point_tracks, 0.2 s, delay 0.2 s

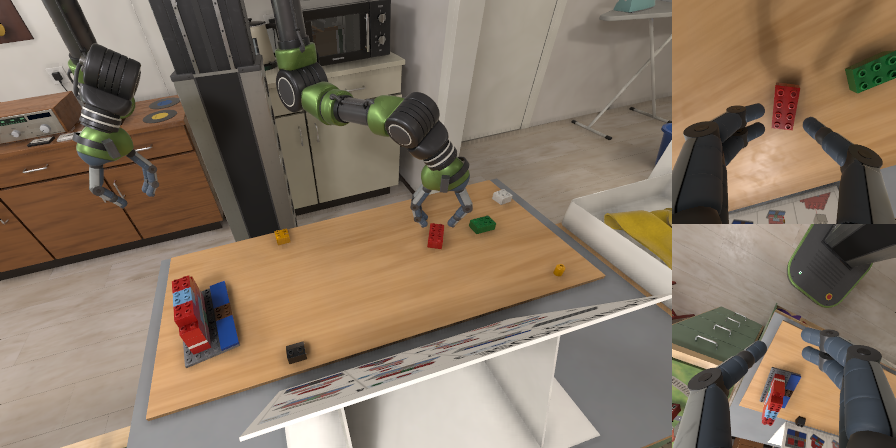R -425 -62 695, 9 76 65, 67 -52 53, 37, tips 0 -28 146, 12 27 146, -12 27 146. L 224 -10 724, 8 75 65, 96 11 -25, 41, tips 0 30 145, 12 -29 146, -12 -28 146. Camera 547, -9 -76 -64
0: (102.4, 141.0, 0.618)
1: (119.4, 200.0, 0.680)
2: (146.5, 187.0, 0.710)
3: (0.000, -0.028, 0.146)
4: (0.012, 0.027, 0.146)
5: (-0.012, 0.027, 0.146)
10: (444.3, 171.6, 0.646)
11: (451.6, 219.9, 0.716)
12: (422.7, 216.9, 0.732)
13: (0.000, 0.030, 0.145)
14: (0.012, -0.029, 0.146)
15: (-0.012, -0.028, 0.146)

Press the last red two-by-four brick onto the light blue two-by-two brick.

0: (102.2, 141.2, 0.618)
1: (119.3, 200.2, 0.680)
2: (146.3, 187.2, 0.710)
3: (0.000, -0.027, 0.145)
5: (-0.012, 0.026, 0.146)
10: (445.3, 172.8, 0.649)
11: (453.1, 221.1, 0.718)
12: (424.2, 217.9, 0.735)
13: (0.000, 0.029, 0.145)
15: (-0.012, -0.029, 0.146)
